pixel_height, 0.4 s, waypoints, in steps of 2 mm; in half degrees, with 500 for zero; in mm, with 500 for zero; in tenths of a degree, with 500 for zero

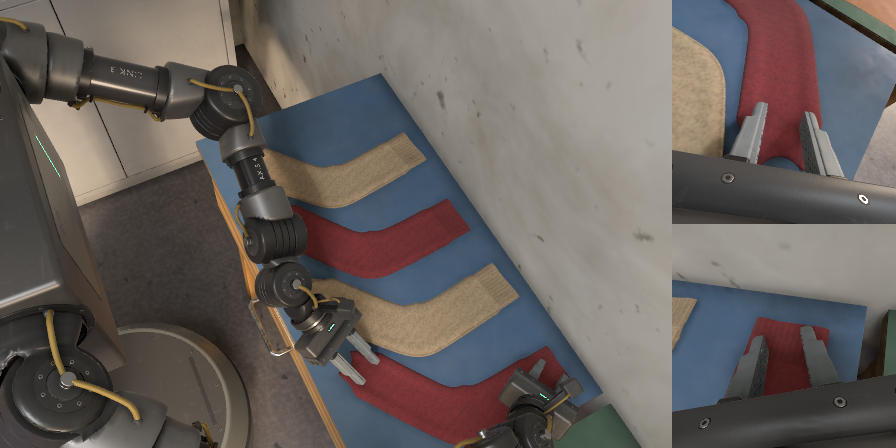R 406 1102 328, 50 56 66, 80 0 -60, 33. L 88 1102 336, 66 59 -46, -57 0 -82, 33. Base. Camera 1926, 3 87 49, 100 -4 0

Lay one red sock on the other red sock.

R547375406 L363369407500500500500 B500500500
